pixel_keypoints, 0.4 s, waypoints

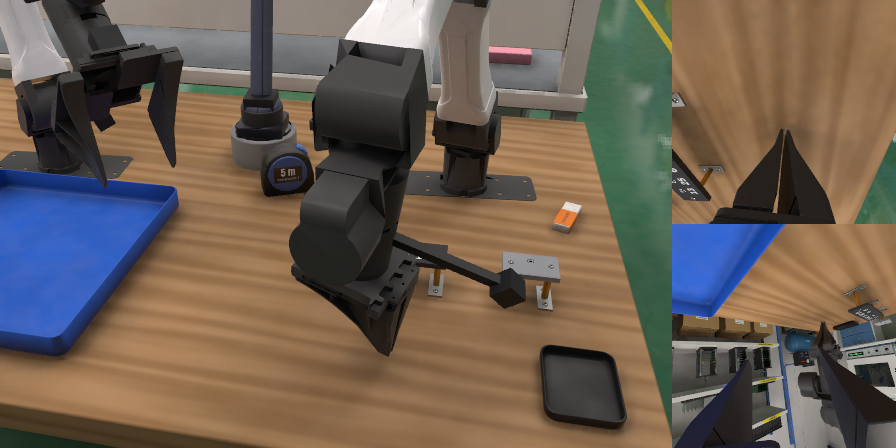R -214 -62 705, 48 86 -20, 79 -31 53, 75. L 49 116 634, -10 75 65, -49 53 -69, 4. Camera 469, 0 -84 -55

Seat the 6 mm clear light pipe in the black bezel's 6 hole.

R257277500258430500342395499 L561491524545646516543625513
